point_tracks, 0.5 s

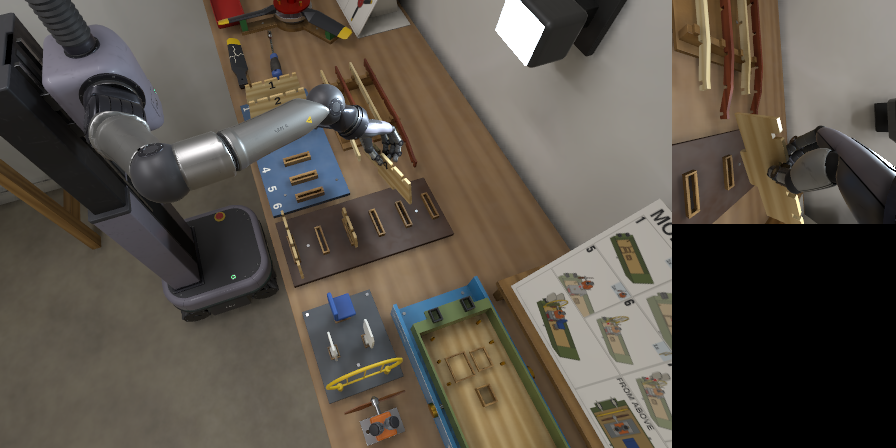R 99 -138 834, 29 75 60, 76 -56 32, 1, tips 15 35 104, 18 49 104, 4 47 102, -10 55 102. Base. Camera 843, -4 -47 -88
0: (367.7, 106.8, 0.762)
1: (377.7, 161.1, 0.831)
2: (384.8, 156.1, 0.838)
3: (0.015, 0.035, 0.104)
4: (0.018, 0.049, 0.104)
5: (0.004, 0.047, 0.102)
6: (-0.010, 0.055, 0.102)
base: (0.000, 0.000, 0.000)

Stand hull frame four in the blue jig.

0: (326.4, 99.4, 0.775)
1: (348.0, 148.6, 0.849)
2: (352.0, 142.4, 0.858)
3: (0.015, 0.047, 0.099)
4: (0.018, 0.044, 0.102)
5: (0.004, 0.042, 0.100)
